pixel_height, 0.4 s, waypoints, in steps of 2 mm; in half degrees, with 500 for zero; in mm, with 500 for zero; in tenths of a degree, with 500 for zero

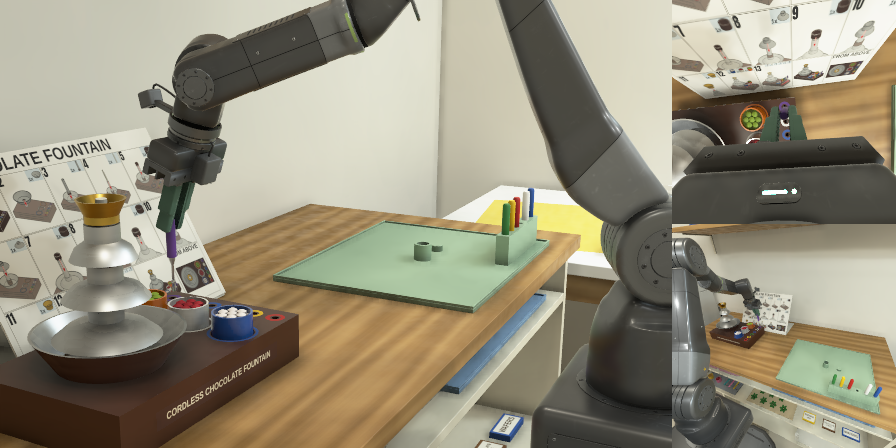R -227 283 1195, -29 94 18, 50 -1 87, 12. Base. Camera 1296, 0 23 97, 100 0 0

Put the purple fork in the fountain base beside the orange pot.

R168221505500500500496 B500500500
